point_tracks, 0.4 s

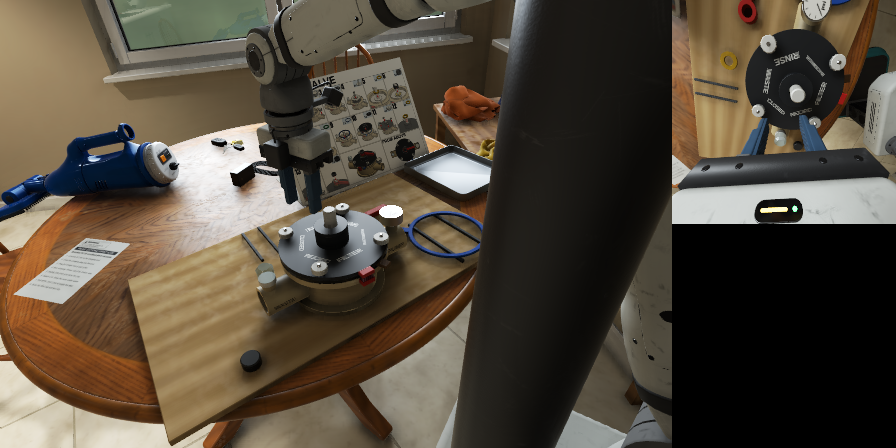R -54 -39 632, 9 81 58, 76 31 -56, 44. Base. Camera 529, -10 -81 -57
0: (290.5, 128.9, 0.563)
1: (288.2, 193.8, 0.650)
2: (316.3, 204.8, 0.614)
base: (0.000, 0.000, 0.000)

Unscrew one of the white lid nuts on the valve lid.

0: (303.9, 174.0, 0.526)
1: (298.4, 237.8, 0.611)
2: (331.5, 249.8, 0.579)
